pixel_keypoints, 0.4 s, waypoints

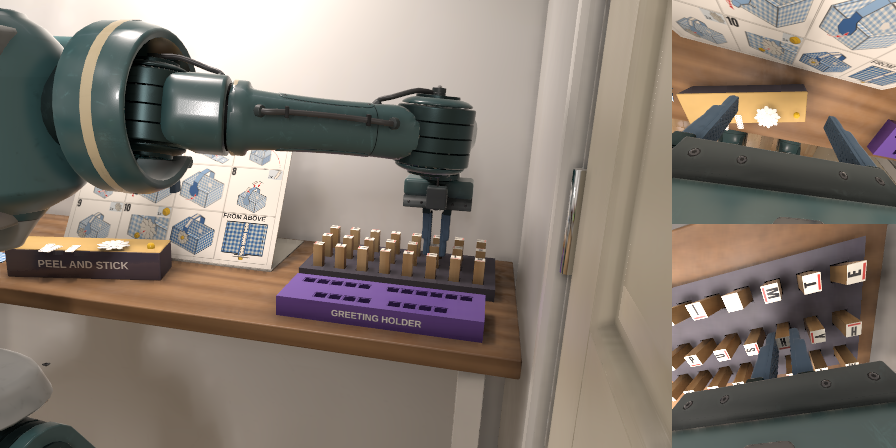R 169 40 1015, -2 96 27, 97 9 -23, 15. L -327 -70 1005, -3 97 25, 97 9 -22, 110. Base. Camera 353, 3 -97 -26

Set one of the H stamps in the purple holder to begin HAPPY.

R603411494592514493603516496 L303330500
